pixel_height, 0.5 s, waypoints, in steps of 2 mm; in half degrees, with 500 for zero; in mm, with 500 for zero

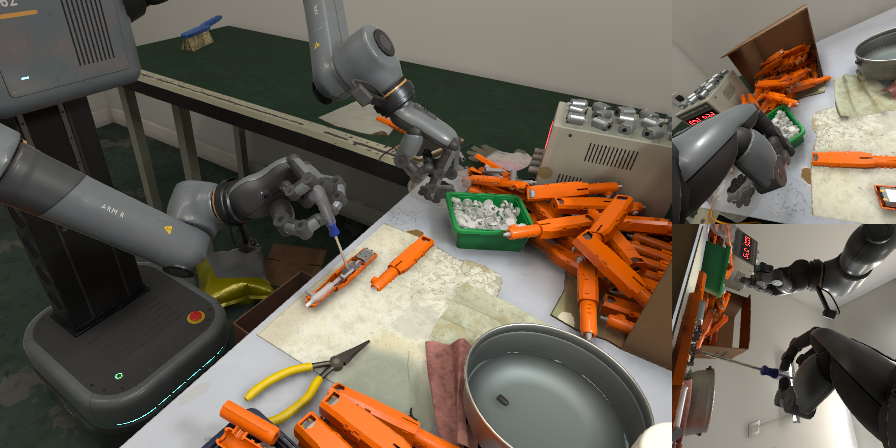R -1 315 469, 65 -2 -76, 60 -59 53, 1, tips 17 33 107, 25 56 108, 6 45 63, -14 43 57. L 152 362 612, 2 98 -19, -98 6 17, 0, tips 24 -44 81, 24 -48 124, 6 -44 75, -13 -40 67. Camera 1192, 1 57 82, 100 -2 0

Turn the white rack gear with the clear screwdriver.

R326214438500500500499t501506498i499493496m500500500r500500500 L428189415500500500500t500500499i500501500m500500500r500500499
